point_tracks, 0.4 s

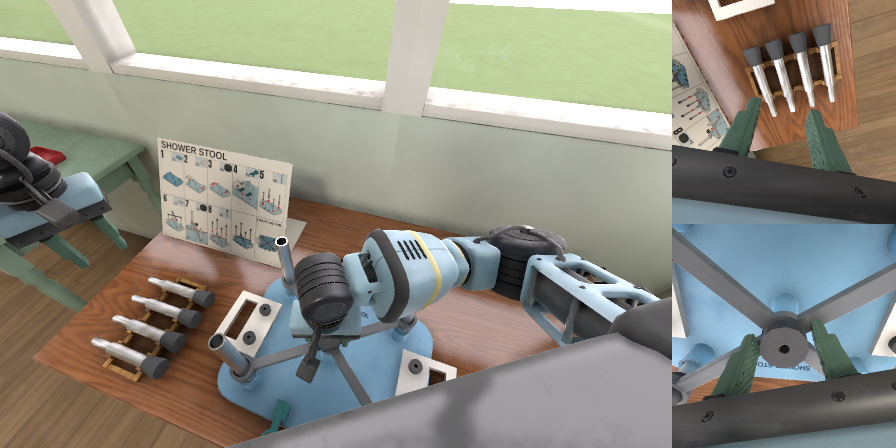R -15 223 506, 1 67 75, -100 -1 3, 53. L -391 44 435, 1 68 73, -74 50 -46, 45. Base. Camera 653, 0 -67 -74
0: (324.6, 313.0, 0.417)
1: (346.2, 338.9, 0.505)
2: (308.6, 338.2, 0.507)
10: (38.8, 194.2, 0.347)
11: (76.0, 260.4, 0.420)
12: (121.0, 239.0, 0.450)
base: (0.000, 0.000, 0.000)

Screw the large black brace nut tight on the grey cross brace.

0: (324.7, 312.0, 0.418)
1: (338.6, 322.9, 0.526)
2: (315.4, 354.1, 0.488)
10: (38.5, 193.9, 0.347)
11: (75.7, 260.2, 0.420)
12: (120.7, 238.8, 0.450)
